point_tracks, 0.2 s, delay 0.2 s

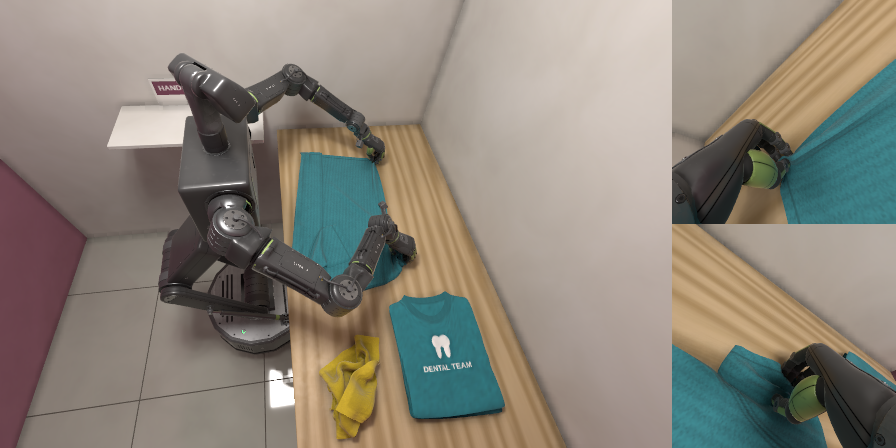R 234 106 1169, -6 57 82, 100 5 4, 25, tips 15 30 123, 21 70 125, 4 70 125, -13 68 122, -28 69 109. L 169 -285 1431, -7 56 82, -100 -6 -4, 0, tips 14 -48 121, 24 -57 125, 3 -58 125, -13 -52 122, -27 -54 109. Base. Camera 1020, 7 -56 -82
0: (405.9, 234.3, 1.070)
1: (391.9, 251.3, 1.168)
2: (404.0, 251.9, 1.170)
3: (0.015, 0.030, 0.123)
4: (0.021, 0.070, 0.125)
5: (0.004, 0.070, 0.125)
6: (-0.013, 0.068, 0.122)
7: (-0.028, 0.069, 0.109)
10: (376.9, 139.8, 1.332)
11: (370.0, 160.2, 1.430)
12: (374.4, 160.5, 1.431)
13: (0.014, -0.048, 0.121)
14: (0.024, -0.057, 0.125)
15: (0.003, -0.058, 0.125)
16: (-0.013, -0.052, 0.122)
17: (-0.027, -0.054, 0.109)
base: (0.000, 0.000, 0.000)

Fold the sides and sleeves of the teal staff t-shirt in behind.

0: (405.3, 235.6, 1.076)
1: (394.8, 252.6, 1.174)
2: (400.1, 252.9, 1.175)
3: (0.017, 0.050, 0.118)
4: (0.020, 0.058, 0.123)
5: (0.004, 0.062, 0.123)
6: (-0.013, 0.064, 0.122)
7: (-0.027, 0.066, 0.109)
10: (376.9, 140.2, 1.334)
11: (369.9, 160.6, 1.432)
12: (374.3, 160.9, 1.433)
13: (0.021, -0.079, 0.101)
14: (0.020, -0.035, 0.115)
15: (0.005, -0.046, 0.119)
17: (-0.027, -0.055, 0.109)
